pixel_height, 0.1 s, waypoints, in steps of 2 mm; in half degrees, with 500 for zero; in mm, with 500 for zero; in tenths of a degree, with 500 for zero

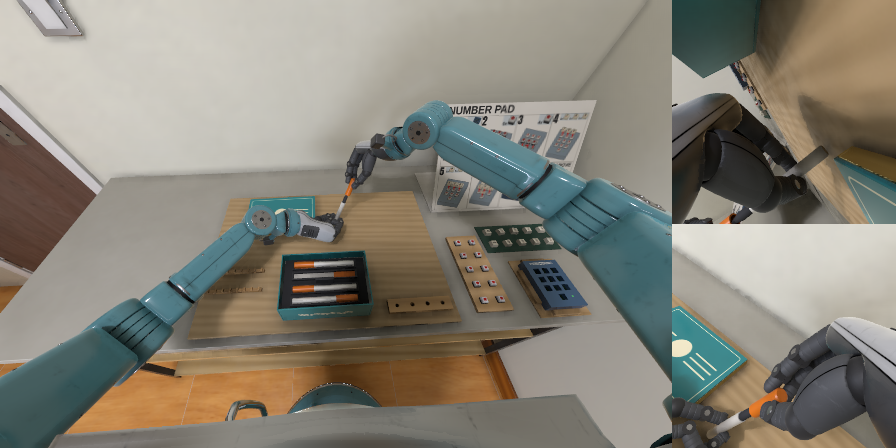R 44 396 454, -37 91 -20, -32 8 94, 6, tips 16 34 124, 24 56 125, 6 56 125. L 0 503 420, 45 38 81, -84 -13 53, 0, tips 15 -36 124, 16 -57 126, 7 -45 63. Base. Camera 1352, 0 78 62, 100 0 0

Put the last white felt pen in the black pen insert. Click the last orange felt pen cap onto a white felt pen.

R352184473500500500494t501507498i499495498m500498499 L335218425500500500499t501489497i501512495m500500500 B501500500
